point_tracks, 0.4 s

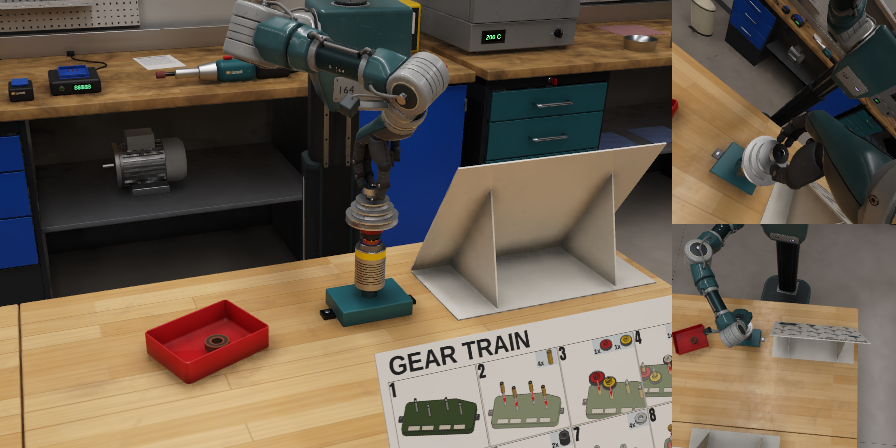R 62 -63 1337, 0 91 41, -40 -38 83, 35, tips 15 21 124, 24 71 125, 6 72 125, -10 41 66, -22 39 60. Base. Camera 1583, 1 -91 -41
0: (374.3, 114.3, 1.287)
1: (380.2, 190.7, 1.314)
2: (365.3, 179.3, 1.360)
3: (0.015, 0.021, 0.124)
4: (0.024, 0.071, 0.125)
5: (0.006, 0.072, 0.125)
6: (-0.010, 0.041, 0.066)
7: (-0.022, 0.039, 0.060)
base: (0.000, 0.000, 0.000)

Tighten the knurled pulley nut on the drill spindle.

0: (373.9, 114.1, 1.287)
1: (377.5, 187.8, 1.324)
2: (365.8, 182.0, 1.347)
3: (0.016, 0.037, 0.121)
4: (0.023, 0.063, 0.123)
5: (0.006, 0.064, 0.123)
6: (-0.010, 0.041, 0.063)
7: (-0.021, 0.039, 0.057)
